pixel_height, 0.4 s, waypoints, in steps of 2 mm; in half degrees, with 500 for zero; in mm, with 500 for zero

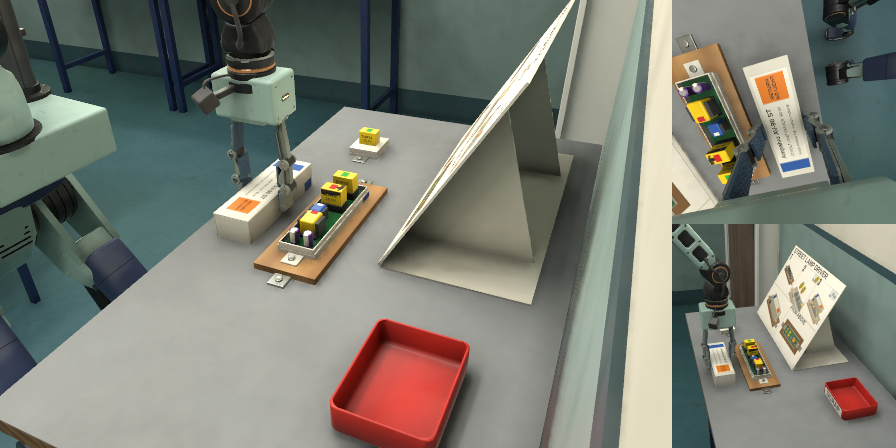R -118 425 752, 0 100 0, -90 0 43, 56. Camera 1258, -2 54 84, 100 3 0

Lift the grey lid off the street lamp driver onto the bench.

R264190416500500500518
